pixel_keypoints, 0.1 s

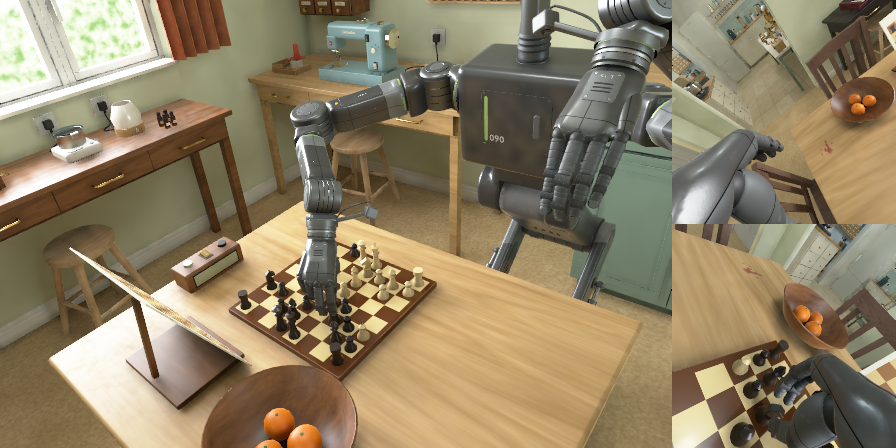R -10 164 1032, 12 84 53, -20 54 -82, 22, tips 15 28 125, 24 66 126, 6 65 125, -10 40 60, -21 39 54. L 289 -47 610, 11 84 53, 66 -46 59, 96, tips 15 12 123, 21 -106 124, 4 -106 125, -13 -107 122, -28 -104 102. Base. Camera 1496, -12 -84 -53

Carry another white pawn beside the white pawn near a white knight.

R490536478499596483496619476t500499500i500501500m500501500r500500502l500500503 L747298500 B500500500
